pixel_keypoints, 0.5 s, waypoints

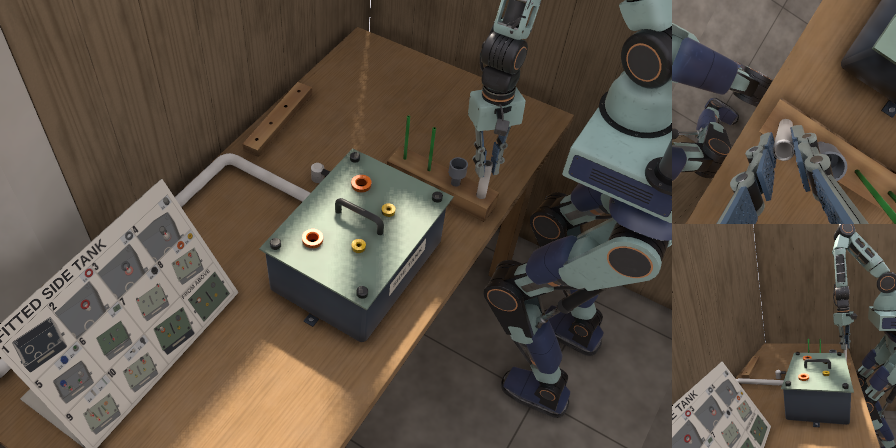R 324 -125 1620, 3 70 71, -97 18 -14, 20. Base. Camera 1324, -1 -63 -78

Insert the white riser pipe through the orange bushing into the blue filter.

R657293446654365448645367450 B500500500
